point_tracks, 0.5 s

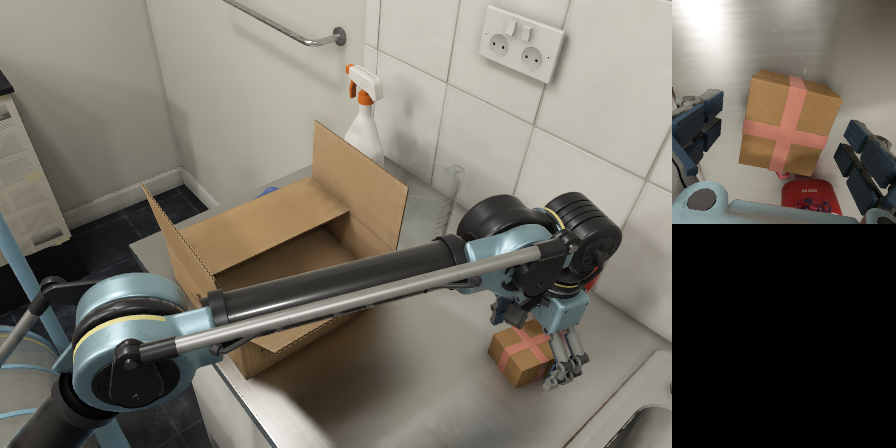R 304 199 840, -1 75 66, -39 -61 69, 120. Camera 733, 1 -75 -66
0: (548.2, 298.9, 0.761)
1: (557.5, 385.2, 0.792)
2: (501.0, 316.5, 0.889)

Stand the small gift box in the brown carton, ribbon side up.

0: (547.7, 298.2, 0.762)
1: (545.5, 370.1, 0.810)
2: (510.9, 328.5, 0.870)
